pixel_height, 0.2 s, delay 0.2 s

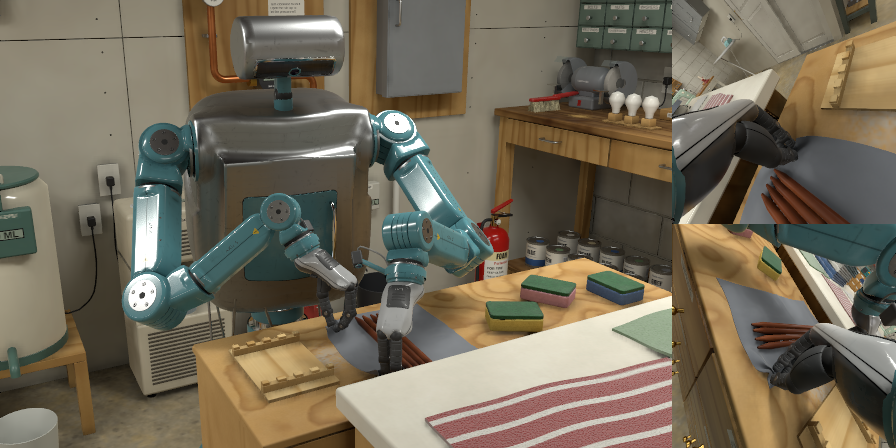R -2 545 1149, 0 100 0, 87 0 -50, 2, tips 15 37 125, 21 54 126, 4 53 126. L 82 545 970, 0 100 -1, 17 1 99, 1, tips 15 -37 125, 21 -53 126, 5 -52 126. Base. Camera 560, 0 30 95, 100 1 0

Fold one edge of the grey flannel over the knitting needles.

R336323012500500501498t501507499i500492498m500495498 L391372012501500500499t501487496i499508497m500504498 B500500500
